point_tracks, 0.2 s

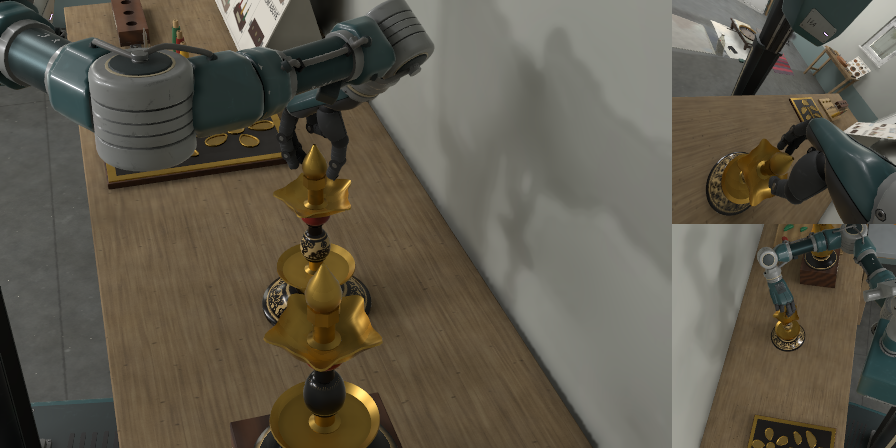R -27 -79 1243, 0 82 58, -81 -34 48, 39, tips 15 20 124, 24 75 126, 6 74 125, -10 40 66, -22 40 60. Base. Camera 888, 0 -82 -58
0: (312.8, 78.4, 1.174)
1: (332.6, 169.4, 1.229)
2: (295.8, 155.2, 1.257)
3: (0.015, 0.020, 0.124)
4: (0.024, 0.075, 0.126)
5: (0.006, 0.074, 0.125)
6: (-0.010, 0.040, 0.066)
7: (-0.022, 0.040, 0.060)
base: (0.000, 0.000, 0.000)

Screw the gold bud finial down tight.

0: (313.2, 76.9, 1.174)
1: (337.4, 162.4, 1.240)
2: (291.4, 160.1, 1.245)
